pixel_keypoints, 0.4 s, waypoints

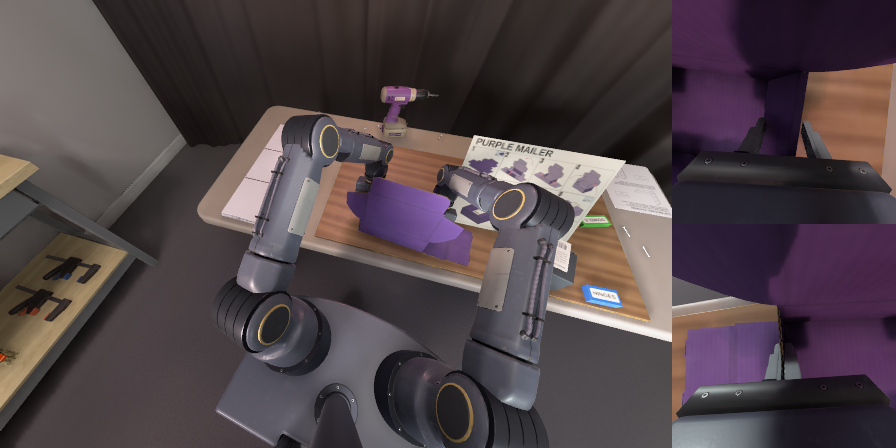R 314 46 822, -16 84 53, -94 -29 18, 2. L 123 -50 861, -3 75 66, -94 -24 23, 50. Base. Camera 761, 0 -53 -85

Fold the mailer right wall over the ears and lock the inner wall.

R600475505589520503586519501 L540445518524484499534490513 B500500500
